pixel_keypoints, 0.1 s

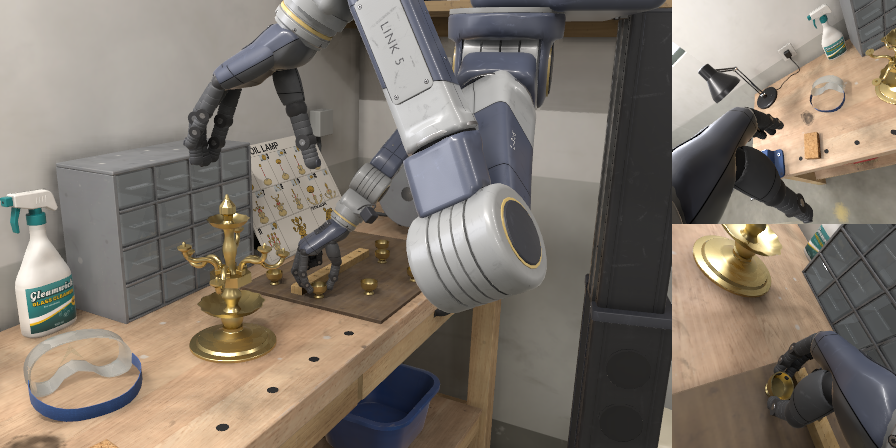R -38 127 1367, 0 96 27, -98 5 -19, 27, tips 15 23 124, 24 65 125, 6 67 125, -9 40 59, -21 39 53. L -82 -74 701, 0 96 28, 96 8 -27, 96, tips 15 12 123, 21 -106 124, 4 -106 125, -13 -107 122, -28 -104 102. Base. Camera 536, 0 -96 -28

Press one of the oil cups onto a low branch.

R481507500489588499474589501t501514497i499493498m500494498r500501498l500500499 L419222500474400500374392500 B500500500
